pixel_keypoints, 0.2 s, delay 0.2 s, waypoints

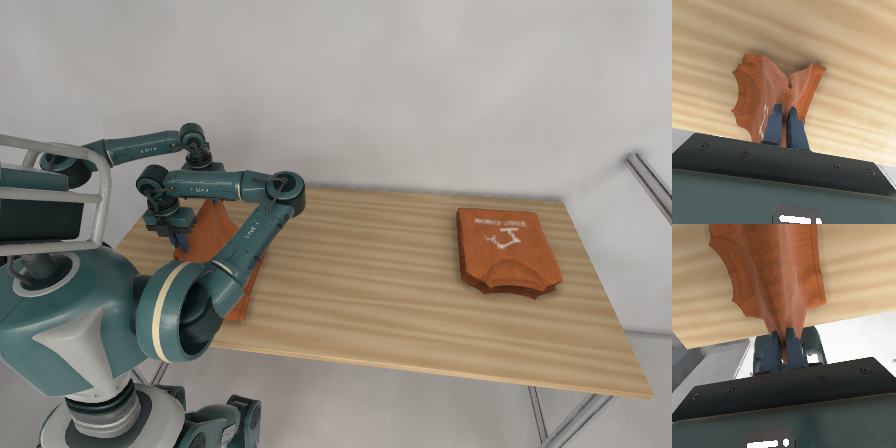R -403 60 994, 3 75 66, 99 6 -12, 8. L -374 -75 1144, 3 74 67, 99 7 -12, 8. Base. Camera 1751, -4 -74 -67

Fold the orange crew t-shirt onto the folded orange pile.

R329470487341524487348525488 L364403489377454490372454489 B500500500
